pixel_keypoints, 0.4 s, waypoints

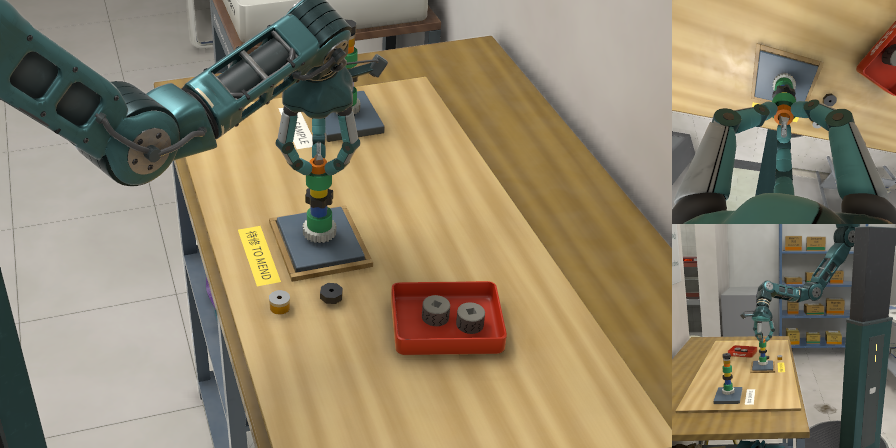R -24 -87 1409, 0 78 62, 0 62 -78, 21, tips 0 -18 153, 16 9 153, -17 10 153. Base. Camera 962, 0 -79 -62

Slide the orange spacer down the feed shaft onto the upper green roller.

R481289500482387504482421497t500493500i507504500m494503500 B500500500
